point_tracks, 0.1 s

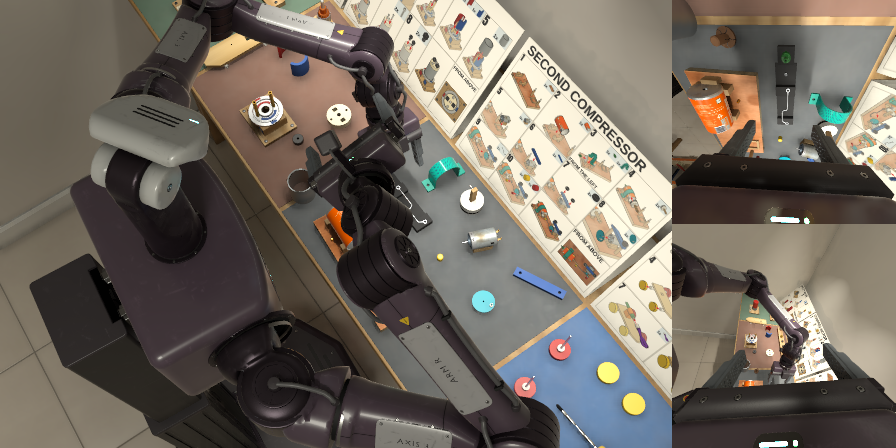R 15 -130 1090, -16 -60 78, 77 -57 -28, 110. L 124 -108 1558, 23 64 73, 87 -47 13, 80. Base. Camera 1516, -7 -39 -92
0: (361.7, 177.3, 0.996)
1: (309.8, 157.1, 1.108)
2: (382.5, 99.8, 1.071)
10: (386.4, 123.7, 1.471)
11: (419.4, 156.8, 1.565)
12: (375.8, 180.1, 1.552)
base: (0.000, 0.000, 0.000)

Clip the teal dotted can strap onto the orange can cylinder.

0: (361.4, 177.7, 0.995)
1: (309.5, 157.4, 1.108)
2: (382.2, 100.1, 1.071)
10: (414.6, 117.5, 1.475)
11: (442.7, 147.4, 1.577)
12: (399.4, 170.1, 1.564)
